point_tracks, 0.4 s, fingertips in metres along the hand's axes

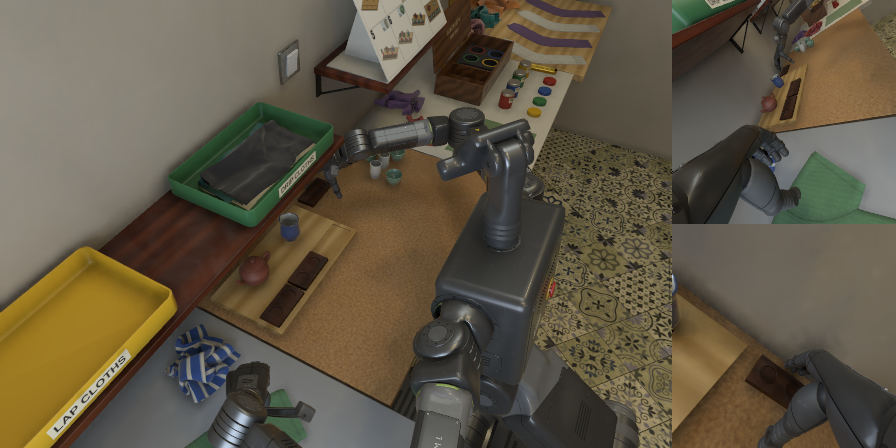R -42 -108 1513, -1 69 72, -88 -35 33, 96, tips 15 -12 123, 21 104 125, 4 106 126, -13 107 122, -28 104 102. L -142 337 959, -1 62 79, 8 78 -62, 46, tips 15 -16 124, 21 -77 125, 4 -78 125, -13 -78 122, -28 -80 109. Base. Camera 1047, 0 -70 -72
0: (320.9, 156.8, 1.426)
1: (337.9, 194.1, 1.494)
2: (305.0, 181.5, 1.532)
3 thumb: (0.015, -0.012, 0.123)
4 index: (0.021, 0.104, 0.125)
5 middle: (0.004, 0.106, 0.126)
6 ring: (-0.013, 0.107, 0.122)
7 little: (-0.028, 0.104, 0.102)
10: (254.2, 373.6, 0.864)
11: (261.4, 414.5, 0.938)
12: (261.8, 380.4, 0.979)
13 thumb: (0.015, -0.016, 0.124)
14 index: (0.021, -0.077, 0.125)
15 middle: (0.004, -0.078, 0.125)
16 ring: (-0.013, -0.078, 0.122)
17 little: (-0.028, -0.080, 0.109)
base: (0.000, 0.000, 0.000)

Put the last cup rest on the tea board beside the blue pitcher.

0: (318.6, 158.7, 1.433)
1: (335.7, 195.7, 1.501)
2: (302.9, 183.1, 1.539)
3 thumb: (0.015, -0.011, 0.124)
4 index: (0.021, 0.105, 0.125)
7 little: (-0.028, 0.104, 0.103)
10: (254.2, 373.6, 0.865)
11: (261.3, 414.6, 0.938)
12: (261.7, 380.3, 0.979)
13 thumb: (0.015, -0.017, 0.124)
15 middle: (0.004, -0.077, 0.125)
